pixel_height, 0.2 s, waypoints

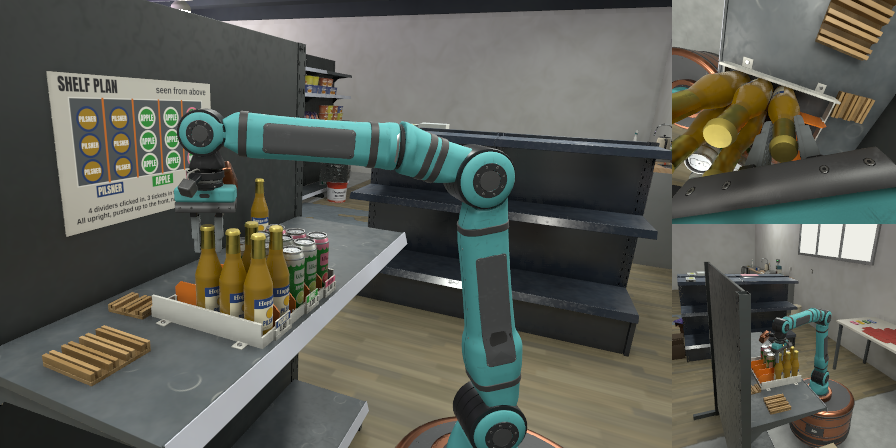R -243 290 853, 1 100 0, -99 1 -13, 29. Base. Camera 460, 1 26 96, 100 -4 0

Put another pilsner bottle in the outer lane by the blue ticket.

R207245171500500500515 B500500500
